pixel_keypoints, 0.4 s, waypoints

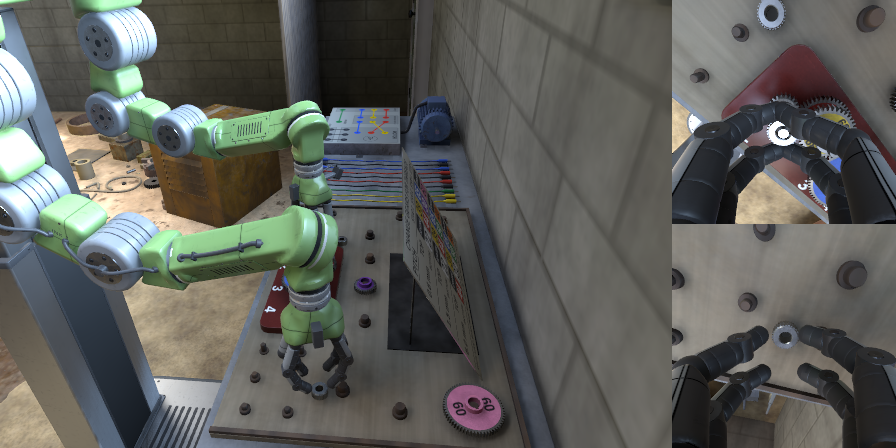R -30 241 742, 5 88 47, 97 -15 17, 23, tips 19 -20 147, 18 20 147, -18 19 147, -18 -20 147. L -51 20 1039, 3 85 53, 65 38 -65, 0, tips 20 -1 142, 18 -7 147, -18 -5 144, -18 4 145. Base. Camera 656, -4 -85 -53

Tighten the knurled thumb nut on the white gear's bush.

R475635500465727500495717501t500500500i500500500m500501500r500500500 L473441501475516498478508502t499492495i500525483m500521487r500478486 B500500500
